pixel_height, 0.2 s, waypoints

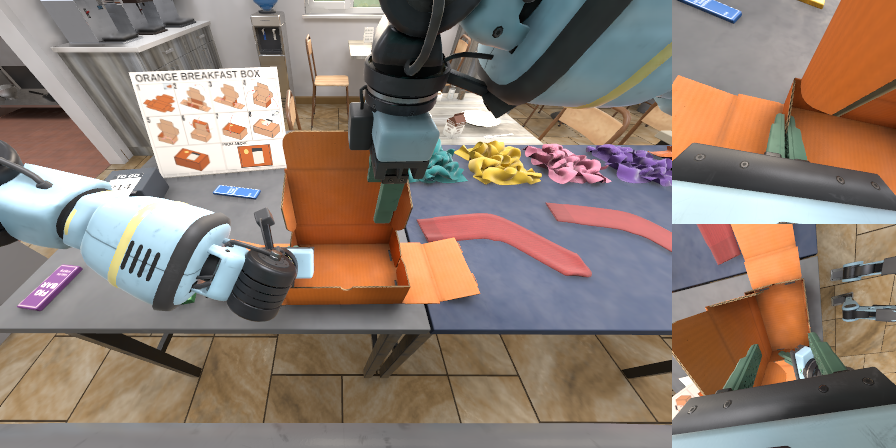R 58 198 236, 0 100 9, 2 9 -100, 66. L -97 413 291, -1 68 73, 100 0 1, 2. Base. Head 0 48. Camera 454, 0 74 67, 100 0 0

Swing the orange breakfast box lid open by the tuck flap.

R382142315505500499500 L292251038499500500498 B500500500 E501500
